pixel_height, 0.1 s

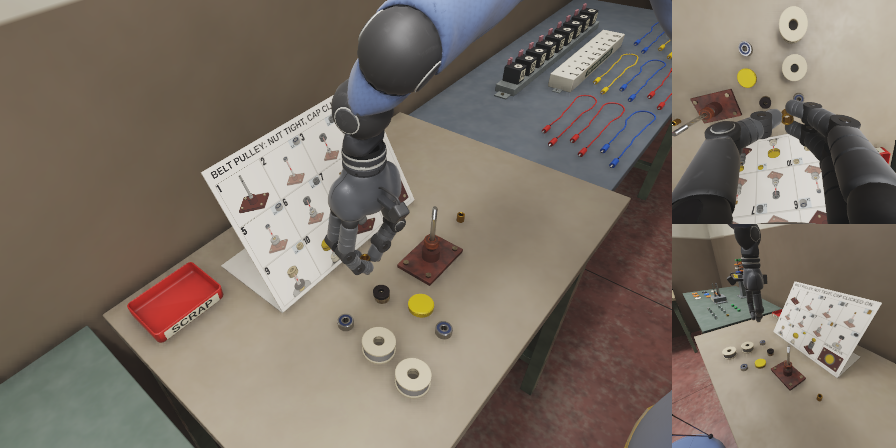R 13 565 541, 0 100 1, -86 0 -51, 3, tips 0 -14 176, 15 11 178, -15 12 178. Base. Camera 743, -5 67 74, 100 7 0

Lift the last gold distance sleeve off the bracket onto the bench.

R347281155499500501497t500508497i500495498m500493497 B500500500
